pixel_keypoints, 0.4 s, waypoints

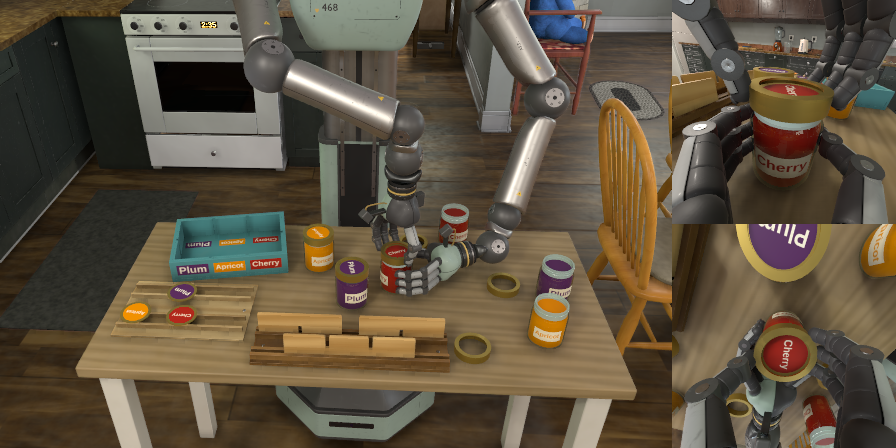R 135 57 1365, 0 82 57, -51 -49 70, 64, tips 0 -39 144, 23 35 146, 0 42 147, -23 36 147. L 136 105 1397, -96 22 -16, -26 -53 80, 63, tips 0 42 145, 23 -38 147, 0 -39 147, -23 -39 147. Base. Camera 1703, -2 -84 -55

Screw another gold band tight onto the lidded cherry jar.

R560469502555551503562524499t500536489i500479495m500474496r500480496 L609550500554555496565582504t500463489i500523496m500522496r500523496 B500500500
